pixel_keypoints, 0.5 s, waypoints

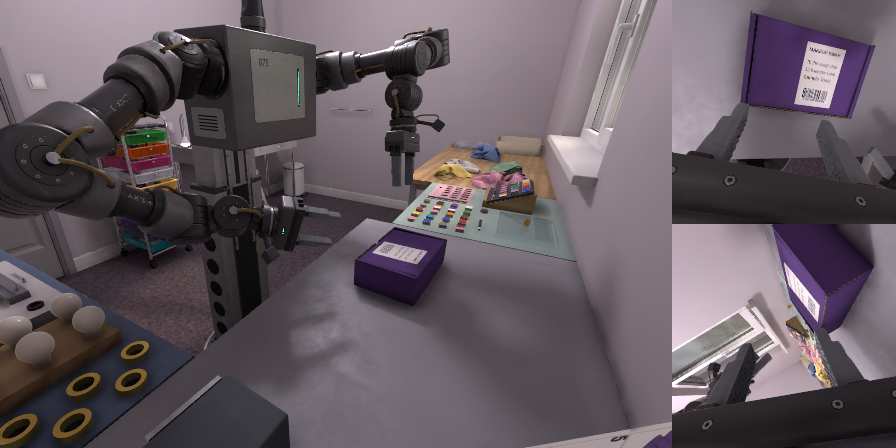R -13 12 704, 93 12 35, -30 79 54, 60. L 172 -110 822, 3 99 16, -56 15 -82, 70. Base. Camera 1197, 2 -92 -39

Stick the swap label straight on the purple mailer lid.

done
